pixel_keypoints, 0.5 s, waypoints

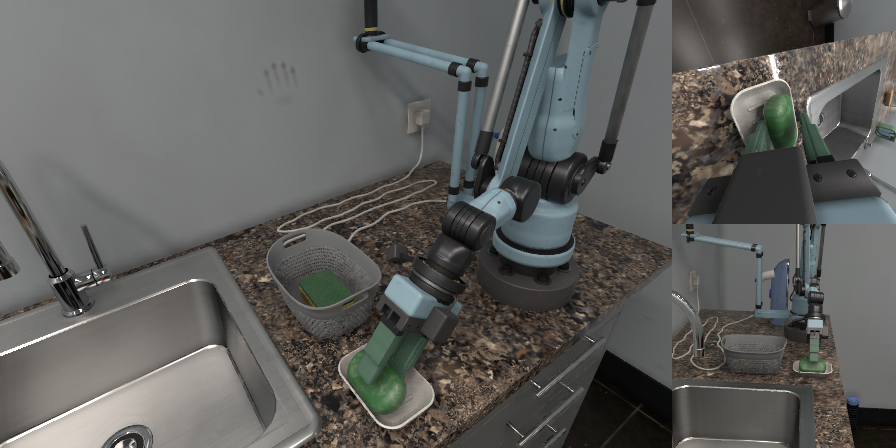R 60 189 479, -47 87 15, -71 -27 -65, 44. Camera 461, -7 -85 -52

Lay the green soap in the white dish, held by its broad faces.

R606578509573695505546693512
